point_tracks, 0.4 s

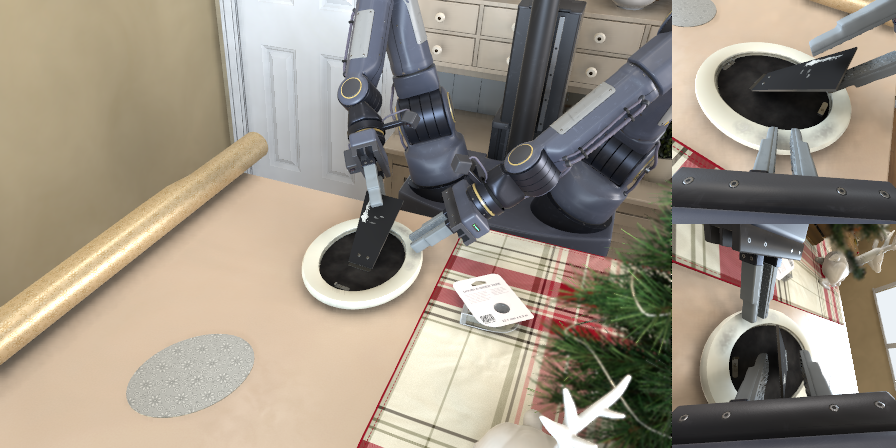R 75 -35 1095, 13 91 -39, -28 -34 -90, 36. L 143 29 1090, -77 52 37, 0 -57 82, 14. Camera 1639, 0 -82 -58
0: (367.4, 143.7, 1.141)
1: (381.3, 208.9, 1.120)
2: (374.3, 197.2, 1.070)
10: (476.1, 202.8, 1.045)
11: (416.3, 234.1, 1.104)
12: (418.3, 245.8, 1.076)

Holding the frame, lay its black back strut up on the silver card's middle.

0: (367.3, 143.9, 1.141)
1: (379.0, 205.4, 1.104)
2: (376.5, 201.2, 1.086)
10: (476.0, 203.7, 1.046)
11: (416.4, 235.0, 1.105)
12: (418.5, 246.7, 1.077)
